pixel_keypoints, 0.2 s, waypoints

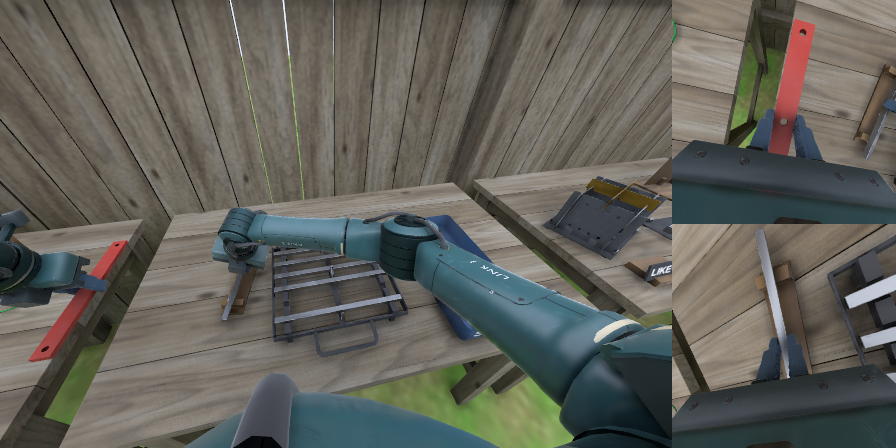R -240 111 615, -30 50 82, 95 23 20, 12. L -475 121 455, -8 43 90, 98 -13 16, 28. Base. Head -13 40. Camera 522, 0 -76 -64

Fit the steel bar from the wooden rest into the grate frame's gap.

R403527482401556487410558483 L182568496257590493246594502 B500500500
